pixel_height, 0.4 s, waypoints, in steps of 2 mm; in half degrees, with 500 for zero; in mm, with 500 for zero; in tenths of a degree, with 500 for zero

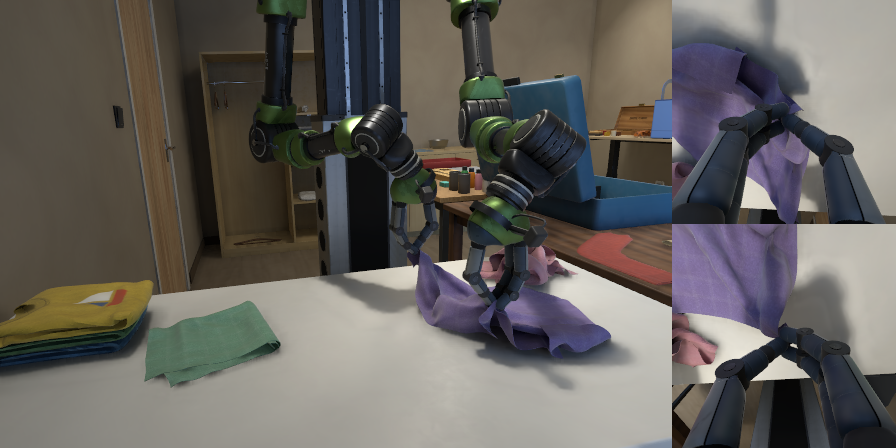R 142 247 807, 0 100 0, -98 0 -22, 0, tips 0 -4 144, 12 4 146, -12 3 146. L 227 271 600, -1 100 0, -97 0 -22, 0, tips 0 6 145, 12 -3 146, -12 -5 147. Base. Camera 1149, -1 24 97, 100 4 0

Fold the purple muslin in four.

R426243451501490499500t500521487i500483491m500482491 L519292440500490499500t500476486i500518491m500519490 B500500459
